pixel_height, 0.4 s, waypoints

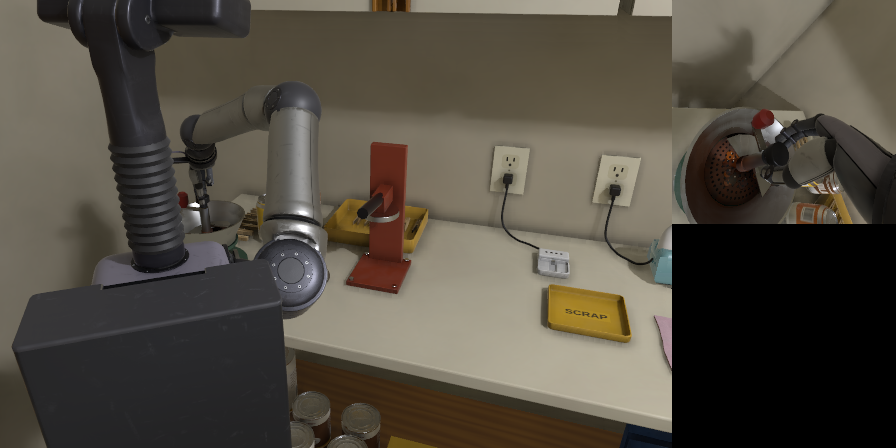R -314 487 1137, 1 100 -2, -25 2 97, 35, tips 13 16 105, 20 62 106, 5 63 106, -8 34 55. Base. Camera 671, -1 44 90, 100 2 0

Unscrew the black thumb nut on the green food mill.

R201194187502630499499t500500500i500501500m500500500r500500500 B500500500
